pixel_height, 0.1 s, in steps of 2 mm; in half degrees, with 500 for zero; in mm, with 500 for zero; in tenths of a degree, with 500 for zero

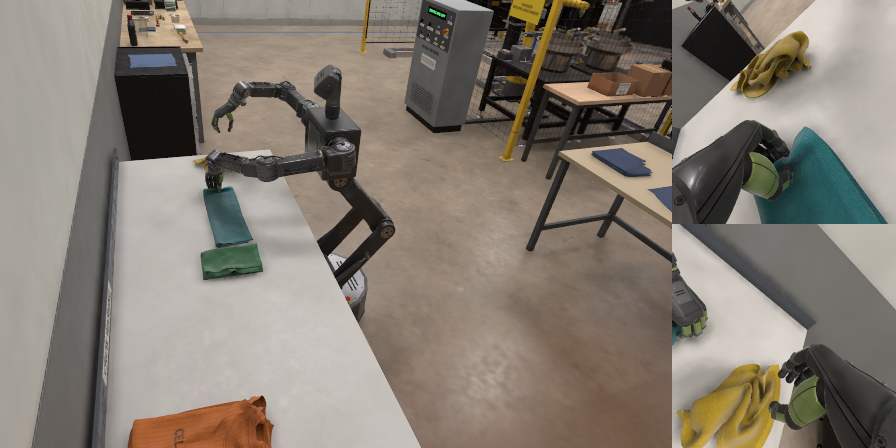R -486 978 2128, -1 100 0, -94 -1 -34, 36, tips 15 21 124, 21 72 125, 4 72 125, -13 73 122, -28 75 109. L -465 1166 1856, 5 99 -14, 34 -14 -93, 13, tips 16 -38 120, 21 -64 123, 4 -68 124, -13 -69 122, -28 -71 109. Base. Camera 2001, 5 58 81, 100 -8 0

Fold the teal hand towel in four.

R223129512500500500501t500500500i500500500m500499500r500500500l500500500 L219190416498500498497t500500501i500503500m500503500r500505500l500505500 B500500500
